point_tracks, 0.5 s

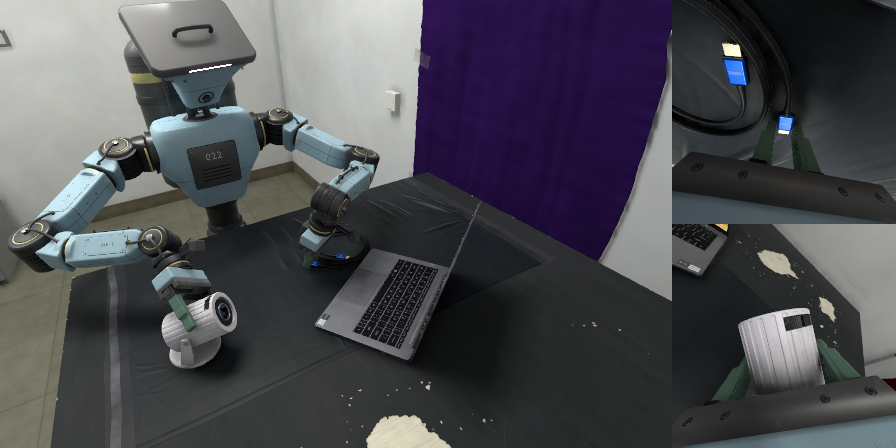R -263 198 765, 58 74 -34, -31 -18 -93, 81. L -68 98 1023, -25 73 63, -46 49 -74, 22. Camera 634, -6 -85 -53
0: (177.5, 274.6, 0.806)
1: (218.9, 320.3, 0.813)
2: (187.0, 323.2, 0.718)
10: (319.9, 227.3, 0.947)
11: (305.6, 264.1, 1.007)
12: (313.6, 255.4, 1.039)

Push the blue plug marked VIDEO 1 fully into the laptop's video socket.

0: (177.7, 274.9, 0.806)
1: (217.6, 320.7, 0.808)
2: (188.9, 323.4, 0.723)
10: (326.1, 228.8, 0.941)
11: (311.3, 265.8, 1.001)
12: (319.2, 257.0, 1.033)
